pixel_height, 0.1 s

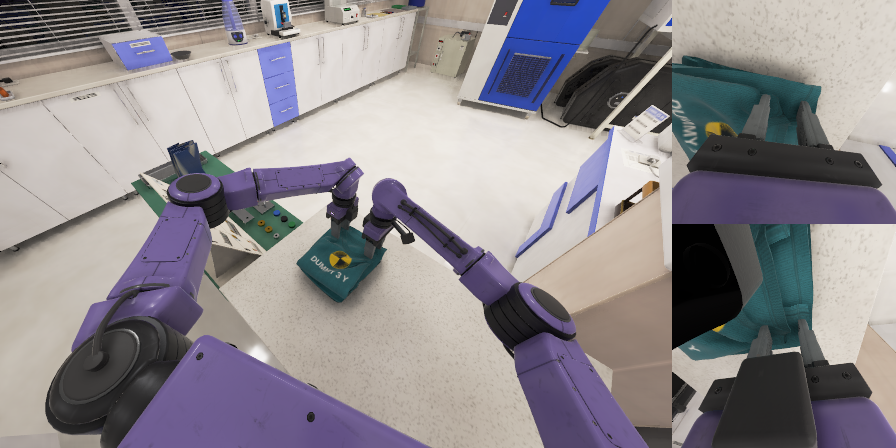R 114 575 384, -6 100 -7, 65 9 75, 40. L 15 575 459, -5 100 -6, 65 8 75, 39. Base. Head 22 50. Camera 639, 0 77 64, 100 0 0

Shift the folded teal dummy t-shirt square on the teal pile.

R372248063500500500500 L339229063500500501500 B500500500
